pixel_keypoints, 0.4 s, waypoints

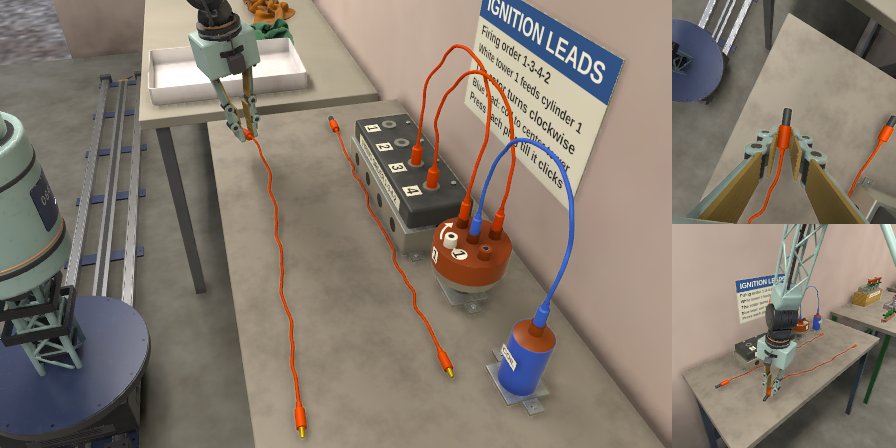R -215 -226 1242, 9 71 70, 83 -44 33, 19. Camera 712, 0 -77 -64

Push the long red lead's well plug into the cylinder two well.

R401261456430330452435322448
